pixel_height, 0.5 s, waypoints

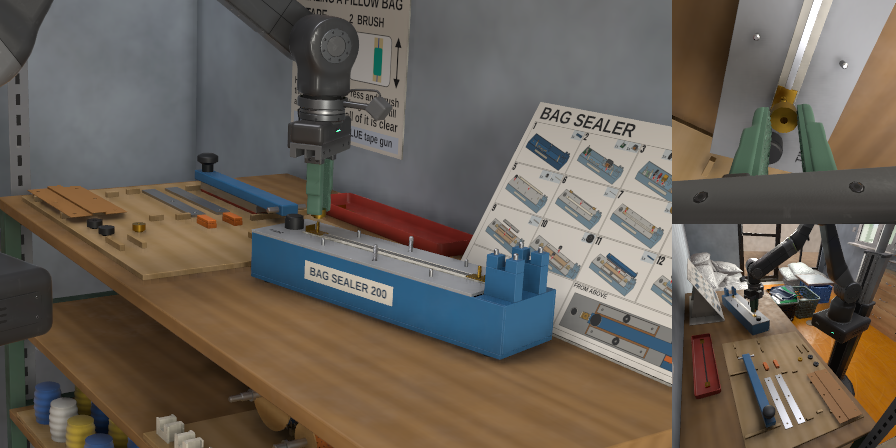R -10 342 1518, 0 100 0, -37 0 -93, 19. Base. Camera 461, 1 24 97, 100 -4 0

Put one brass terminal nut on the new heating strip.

R318208110500500500481 B500500500
